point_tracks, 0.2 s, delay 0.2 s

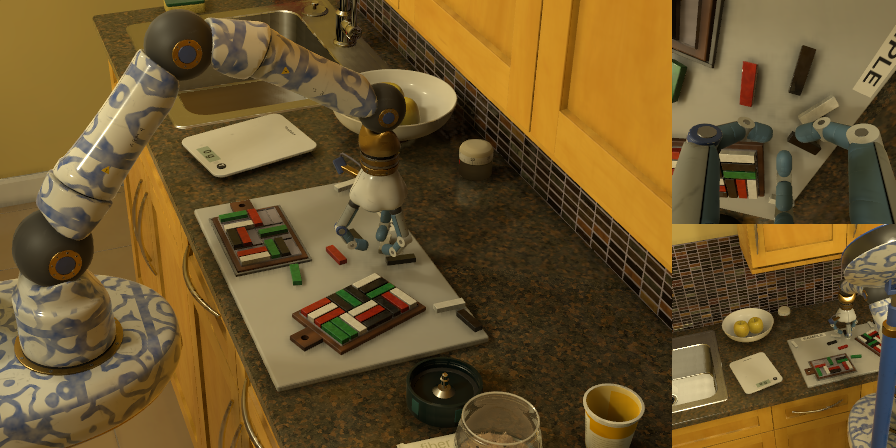R 66 38 1811, -1 84 54, 98 -11 18, 28, tips 0 -22 132, 19 11 133, -19 11 132. Base. Camera 1056, -1 -84 -54
0: (378.0, 182.4, 1.746)
1: (361.5, 248.1, 1.806)
2: (390.4, 244.7, 1.815)
3: (0.000, -0.022, 0.132)
4: (0.019, 0.011, 0.133)
5: (-0.019, 0.011, 0.132)
base: (0.000, 0.000, 0.000)

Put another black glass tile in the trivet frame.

0: (390.2, 185.8, 1.750)
1: (374.1, 251.4, 1.810)
2: (403.1, 247.9, 1.818)
